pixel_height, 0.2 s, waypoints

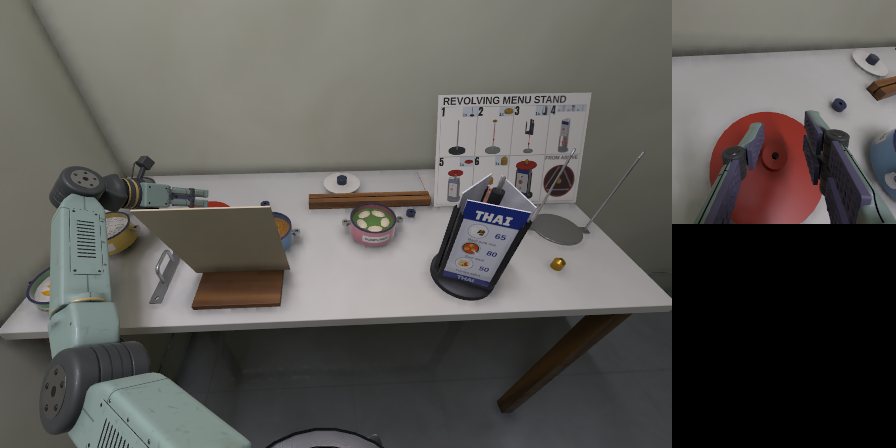R -366 473 623, 47 58 67, 88 -26 -40, 40. Base. Camera 548, 0 67 74, 100 0 0

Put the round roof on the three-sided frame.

R195200064500500500500 B500500500
